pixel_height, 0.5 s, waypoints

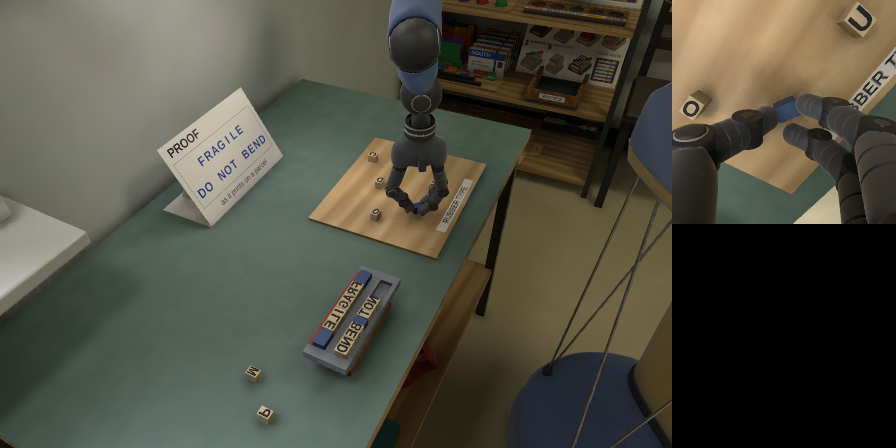R 142 752 909, 3 100 1, 100 -3 5, 9, tips 0 -16 175, 15 20 178, -15 10 175. Camera 797, -3 66 75, 100 4 0

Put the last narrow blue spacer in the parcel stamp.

R415191095502462498491t500508497i500487496m500500500
